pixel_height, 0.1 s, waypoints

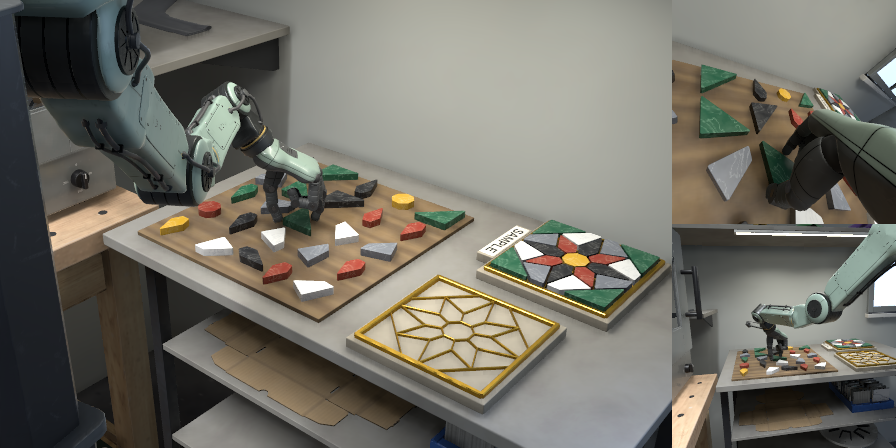R -71 788 1524, 0 100 0, 100 0 9, 34, tips 20 20 149, 20 93 150, 8 53 90, -13 48 80. Base. Camera 821, 0 47 88, 100 -1 0

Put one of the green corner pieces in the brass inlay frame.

R296213031500500500496t500503500i500496500m500500500r499500500
